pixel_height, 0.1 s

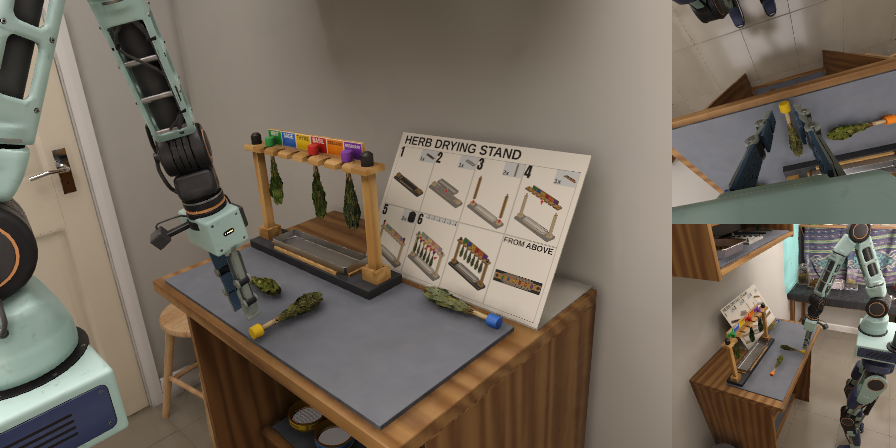R -203 442 816, 13 98 12, -65 -1 76, 34. Base. Camera 529, -4 36 93, 100 10 0

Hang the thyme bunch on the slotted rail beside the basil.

R242303083500500500500
